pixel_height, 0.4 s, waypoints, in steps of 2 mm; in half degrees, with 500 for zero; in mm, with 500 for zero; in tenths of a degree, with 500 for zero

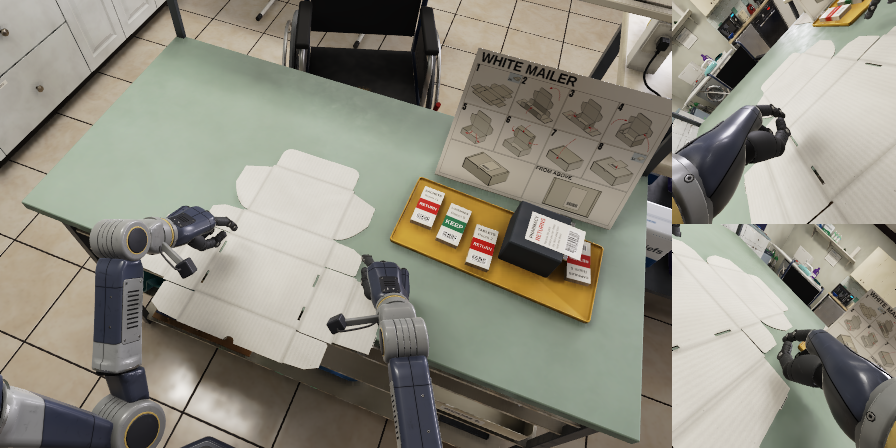R 110 873 404, -3 96 27, -2 -27 96, 0, tips 33 78 94, 29 110 122, 5 40 64, -10 37 59, -22 38 55. L -227 851 482, 6 100 8, -56 10 -82, 0, tips 33 -78 95, 29 -110 121, 6 -40 64, -10 -38 58, -22 -37 55. Base. Camera 1753, 3 84 54, 100 -4 0

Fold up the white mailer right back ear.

R382271439520474504500i499499500m500500500r500500500l500500500 L245268459493495505500t500500500i500500500m500500500r500500500l501501500 B500500500
